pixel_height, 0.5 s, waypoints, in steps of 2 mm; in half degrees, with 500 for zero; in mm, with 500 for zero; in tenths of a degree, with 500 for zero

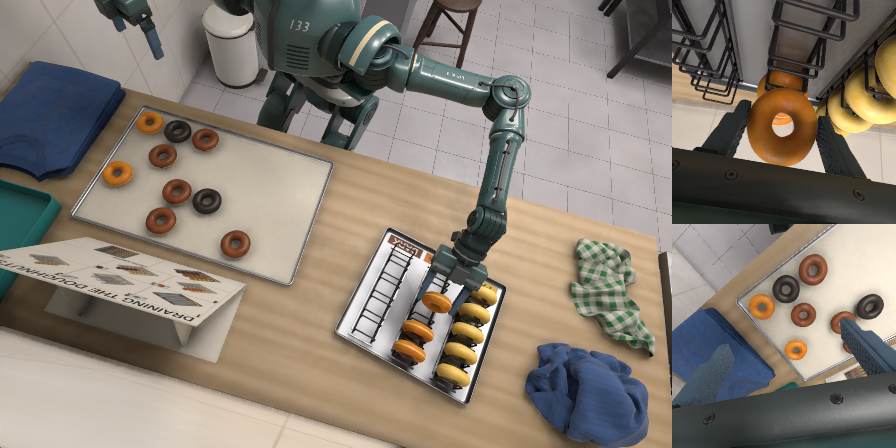R -370 631 708, 0 100 0, 78 0 -62, 110. L 307 844 201, -32 73 -60, 89 1 -46, 66. Base. Camera 1738, 8 91 41, 100 -9 0

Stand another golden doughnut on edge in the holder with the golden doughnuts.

L432305435500500500499 B500500500
